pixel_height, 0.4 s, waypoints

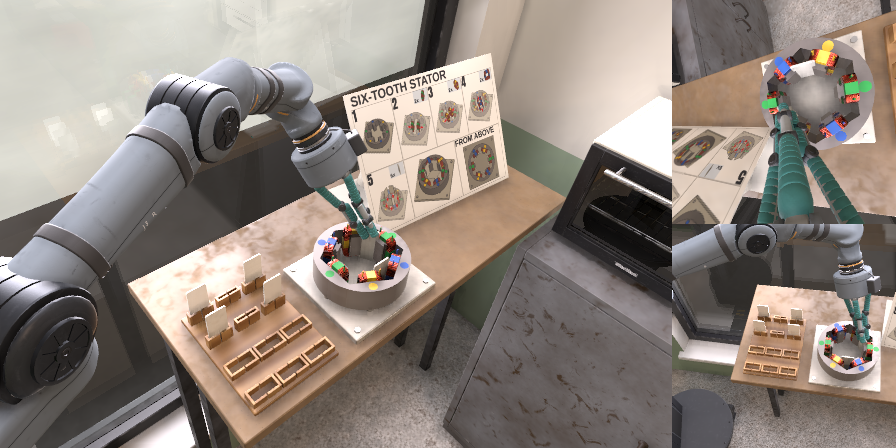R 97 632 681, 53 83 -17, -33 2 -95, 7. Base. Camera 727, 4 67 74, 100 -6 0

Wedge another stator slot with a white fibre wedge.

R368229096502500500511 B500500500
